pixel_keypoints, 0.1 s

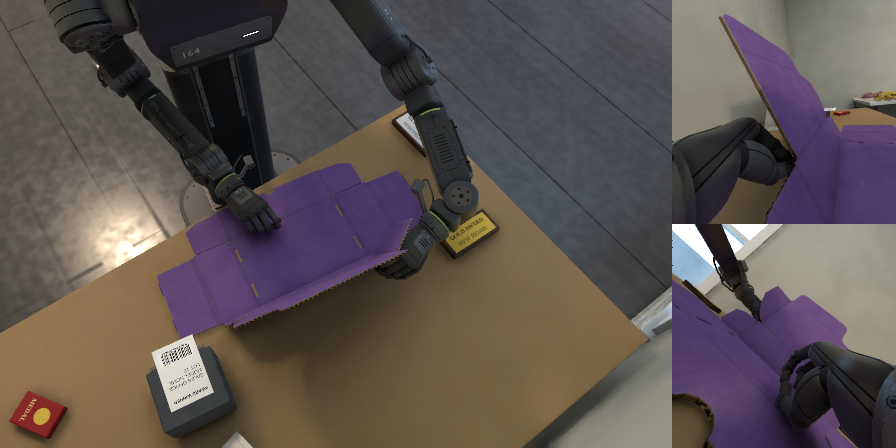R -133 16 1152, 46 79 41, 51 15 -85, 0, tips 14 37 87, 18 46 88, 5 37 57, -9 35 51, -18 33 47. L 82 78 1063, -72 44 54, 26 -55 80, 0, tips 11 -38 103, 18 -40 105, 3 -43 105, -11 -42 102, -23 -44 92. Base. Camera 1038, 1 -47 -88

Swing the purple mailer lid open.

R408447509435513510440516505t500492502i500502503m500500500r500500500l500500500 L582502489534534495531546491t501499499i501500500m500502499r500500500l500499500 B500500500
